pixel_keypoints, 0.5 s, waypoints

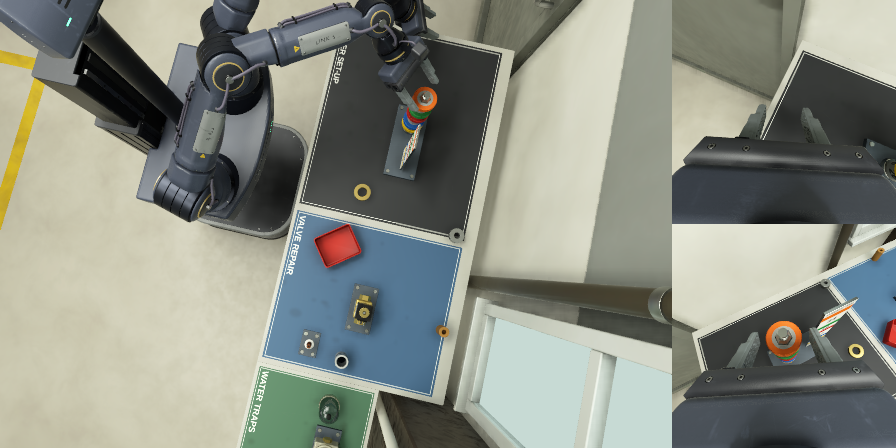R 203 -307 1032, 57 49 66, -59 80 -8, 72. L 259 -536 1192, 68 -1 73, 12 99 -9, 50. Base. Camera 1252, 0 -9 -100

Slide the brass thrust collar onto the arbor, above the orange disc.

R563239438601273444580320444 L559207492574266501581220502 B500500500
